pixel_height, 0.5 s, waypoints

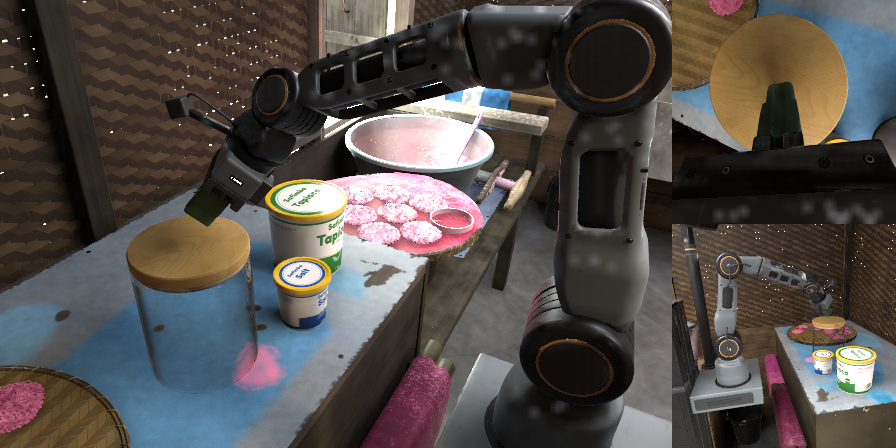R -173 339 617, -64 76 -3, -5 -1 100, 0. Camera 583, 1 50 86, 100 -1 0

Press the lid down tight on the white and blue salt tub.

R281202231500500502501
